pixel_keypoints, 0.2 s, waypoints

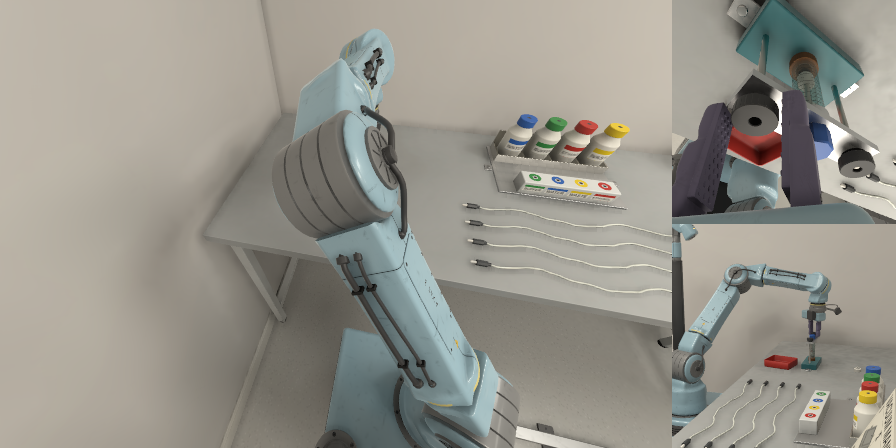R 56 -173 593, 0 61 79, 77 -50 38, 33. Camera 490, 0 -61 -79

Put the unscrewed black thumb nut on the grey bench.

R528322492513397505534393481
